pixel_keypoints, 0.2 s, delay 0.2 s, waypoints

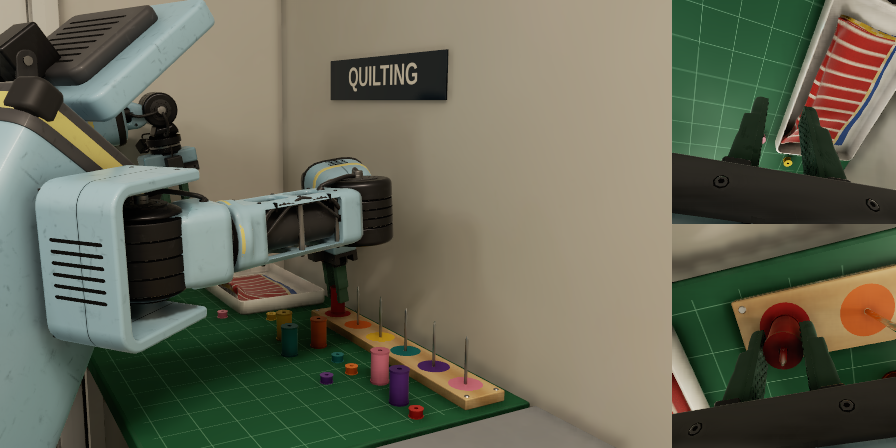R 3 133 1358, 13 96 23, 48 15 -87, 28. L -331 -33 1489, 14 95 26, 83 -26 49, 28. Base. Camera 418, 0 -99 -17

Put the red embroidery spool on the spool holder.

R493514500496600498506608502 L331391500353471500332479500 B500500500
